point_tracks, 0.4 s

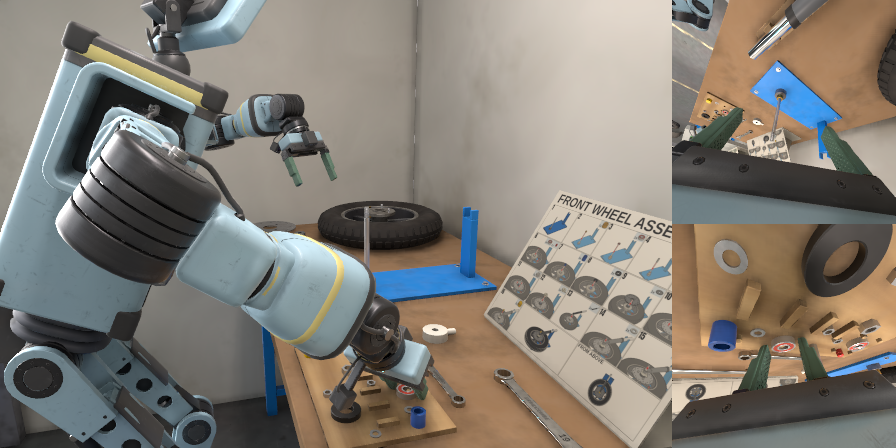R 108 247 742, 36 63 68, -82 -13 56, 39. L -52 -119 1255, 37 92 -15, 72 -18 67, 110. Base. Camera 449, -2 -97 -25
0: (382.3, 348.5, 0.660)
1: (423.5, 390.6, 0.726)
2: (388.6, 378.5, 0.759)
10: (298.0, 135.8, 1.273)
11: (332.9, 174.2, 1.298)
12: (295.4, 180.1, 1.211)
base: (0.000, 0.000, 0.000)

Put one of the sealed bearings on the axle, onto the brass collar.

0: (382.6, 348.7, 0.660)
1: (421.1, 389.7, 0.728)
2: (390.9, 379.3, 0.756)
10: (298.1, 135.7, 1.273)
11: (333.0, 174.2, 1.298)
12: (295.5, 180.1, 1.211)
